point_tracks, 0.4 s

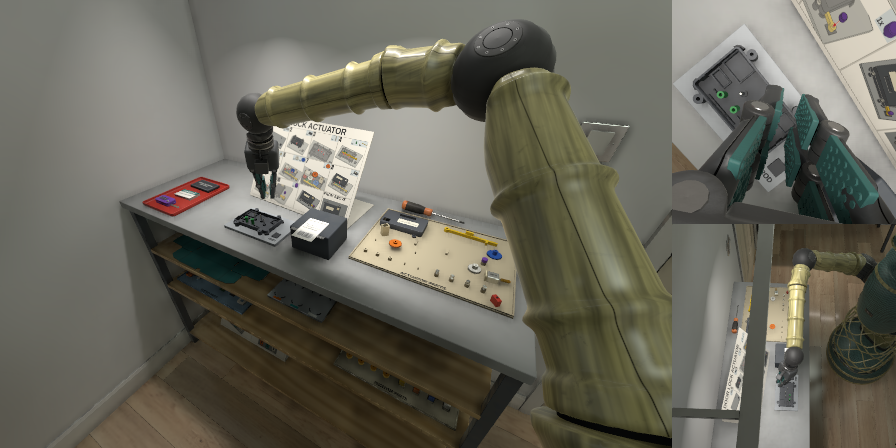R -198 -103 811, -8 64 76, 99 -2 12, 14. Base. Camera 490, 0 -83 -55
0: (261.6, 153.2, 0.719)
1: (260.8, 187.5, 0.809)
2: (272.7, 187.5, 0.813)
base: (0.000, 0.000, 0.000)

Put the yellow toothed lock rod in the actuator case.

0: (309.4, 154.1, 0.710)
1: (303.8, 188.5, 0.801)
2: (315.8, 192.4, 0.793)
